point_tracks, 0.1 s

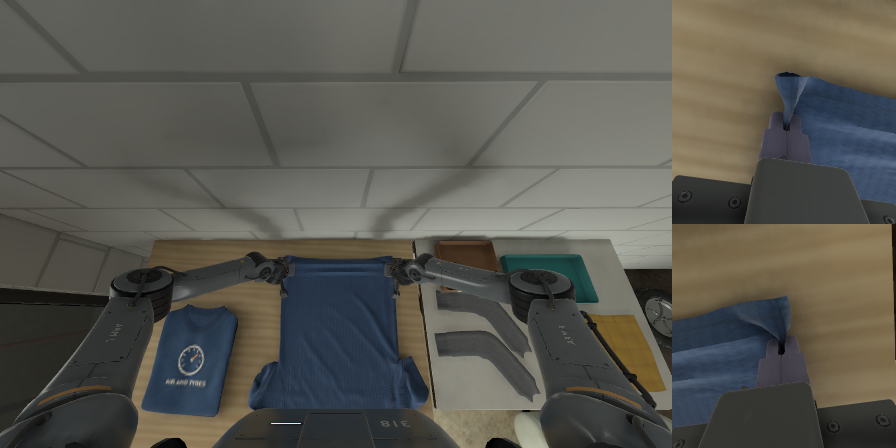R 233 187 978, 0 12 99, 100 0 0, 4. L -206 185 980, 0 12 99, 100 0 0, 3. Base. Head 0 69. Camera 1014, 0 -36 -93
0: (397.4, 269.4, 0.859)
1: (387.1, 267.1, 0.978)
2: (392.7, 267.1, 0.978)
10: (279.9, 268.6, 0.861)
11: (289.4, 266.5, 0.980)
12: (283.9, 266.5, 0.980)
base: (0.000, 0.000, 0.000)
head: (0.000, 1.199)

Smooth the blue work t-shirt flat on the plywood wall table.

0: (397.0, 268.1, 0.869)
1: (386.6, 267.0, 0.987)
2: (392.6, 267.0, 0.987)
10: (280.5, 267.4, 0.870)
11: (289.9, 266.4, 0.988)
12: (284.0, 266.4, 0.988)
